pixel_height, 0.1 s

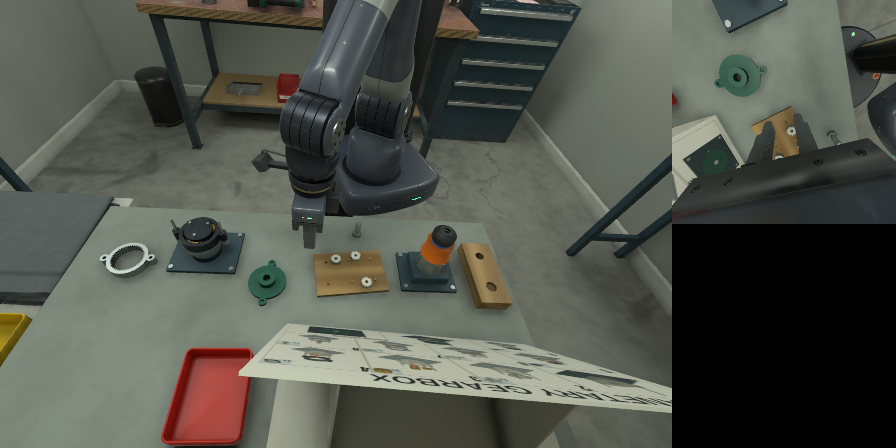R -16 435 355, 0 100 0, 7 0 100, 29. Base. Camera 522, 5 75 66, 100 -7 0

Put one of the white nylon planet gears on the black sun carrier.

R330243064500500499500 B500500500
